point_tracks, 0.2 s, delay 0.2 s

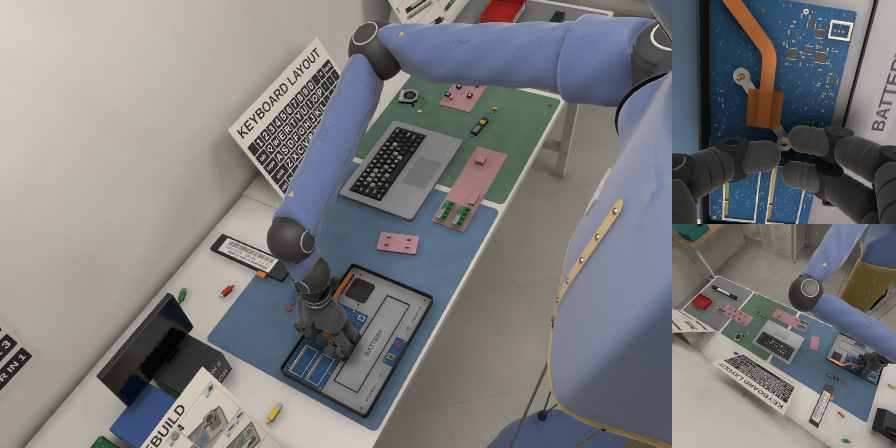R -15 274 1367, 13 67 73, 88 27 -40, 3, tips 0 -14 159, 15 13 160, -15 9 159. Base. Camera 1239, -14 -63 -77
0: (320.5, 314.5, 1.279)
1: (323.8, 342.7, 1.371)
2: (332.6, 346.3, 1.362)
3: (0.000, -0.014, 0.159)
4: (0.015, 0.013, 0.160)
5: (-0.015, 0.009, 0.159)
base: (0.000, 0.000, 0.000)

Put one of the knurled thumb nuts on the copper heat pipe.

0: (320.4, 314.1, 1.281)
1: (324.9, 339.4, 1.378)
2: (327.5, 346.8, 1.365)
3: (0.000, -0.012, 0.157)
4: (0.015, 0.008, 0.158)
